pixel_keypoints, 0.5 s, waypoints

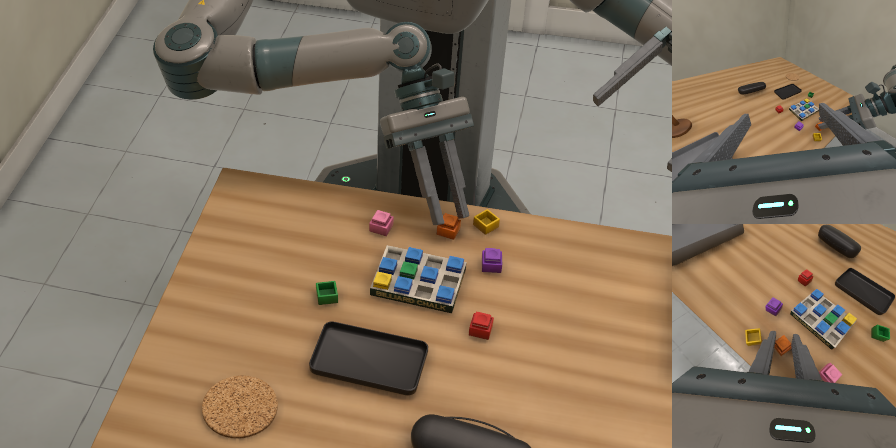R 172 -16 1695, 25 97 4, -94 25 -24, 30. L 409 -130 1514, -76 65 -5, -62 -68 40, 128. Camera 1204, -1 -72 -69

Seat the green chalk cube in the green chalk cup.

R591357493631465494592481491 L859270500761304500839409500
